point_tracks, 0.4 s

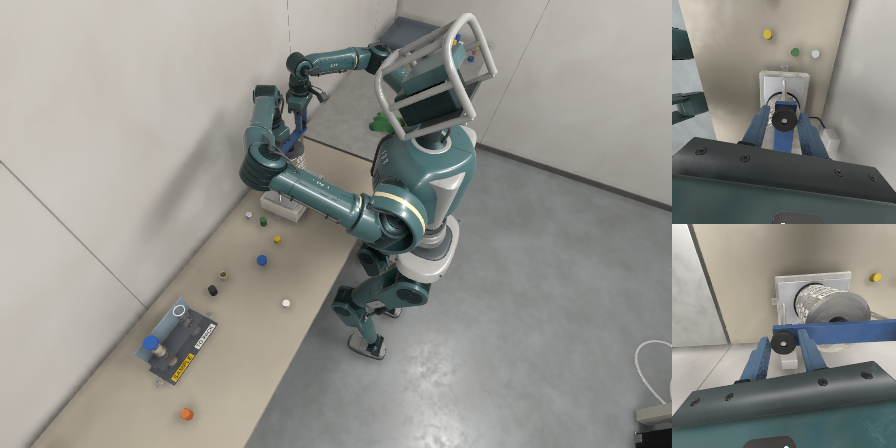R -119 -349 1218, -4 59 81, -28 77 -57, 39. L -197 -222 1124, -4 59 80, -81 -49 32, 39. Base. Camera 1085, 4 -59 -81
0: (299.2, 91.2, 1.121)
1: (303.3, 117.0, 1.235)
2: (297.6, 127.3, 1.201)
10: (269.3, 122.7, 1.027)
11: (266.4, 149.7, 1.133)
12: (280.5, 157.6, 1.114)
base: (0.000, 0.000, 0.000)

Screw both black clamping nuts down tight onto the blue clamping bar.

0: (299.2, 91.2, 1.121)
1: (300.7, 120.2, 1.224)
2: (300.1, 123.9, 1.212)
10: (269.2, 122.6, 1.027)
11: (270.6, 152.6, 1.126)
12: (276.3, 154.4, 1.122)
